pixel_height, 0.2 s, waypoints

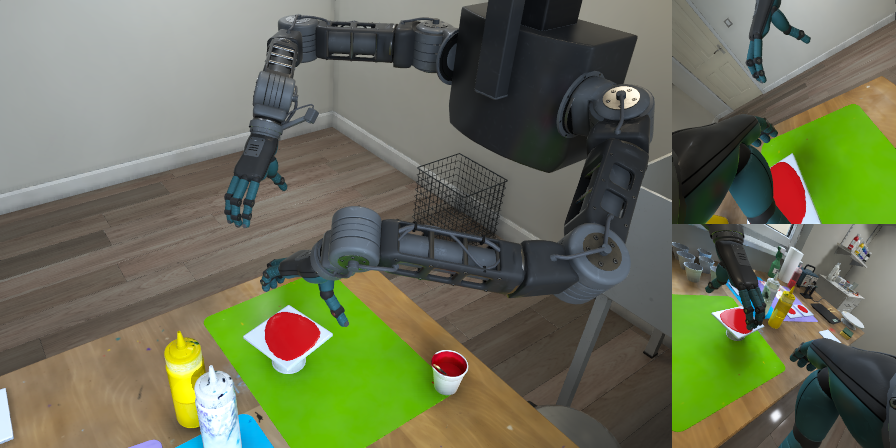R -130 617 965, 8 100 -4, -44 0 -90, 96, tips 14 -27 114, 21 121 115, 4 122 116, -13 122 112. L -35 664 738, 0 100 2, 76 1 -66, 96, tips 15 29 113, 21 -122 114, 4 -122 115, -13 -123 112. Camera 773, 1 56 83, 100 -2 0

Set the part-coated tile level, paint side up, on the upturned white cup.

R264206156t501500500i501500499m500500500r500500500 L326290136500500500500t500500500i500499500m500500500r500500500
